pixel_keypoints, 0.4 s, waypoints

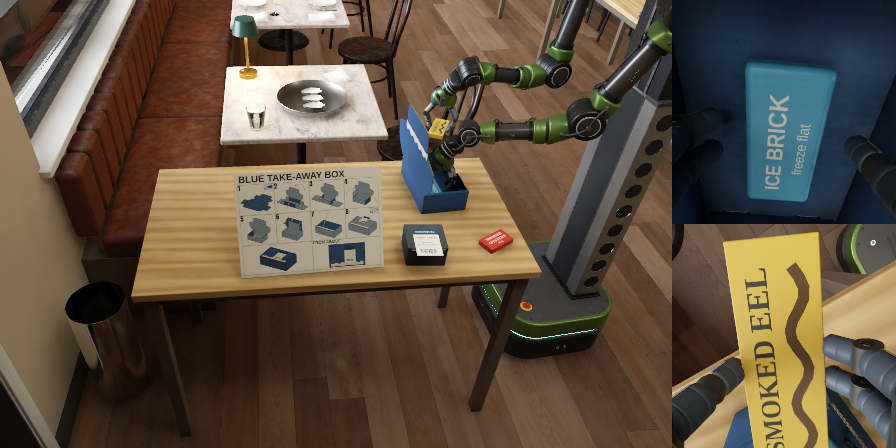R 380 -362 2048, -3 76 65, 95 23 -23, 50, tips 0 -34 146, 12 33 146, -12 33 146. L 340 -135 1931, -6 66 75, -98 10 -17, 81, tips 0 50 146, 12 -49 147, -12 -49 147. Base. Camera 1173, 3 -76 -65

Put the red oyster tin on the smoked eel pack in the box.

R607334453593377454609378462t500511498i500491498m500491498 L625387451603432451633422456t500503500i500496500m500496500 B500500500
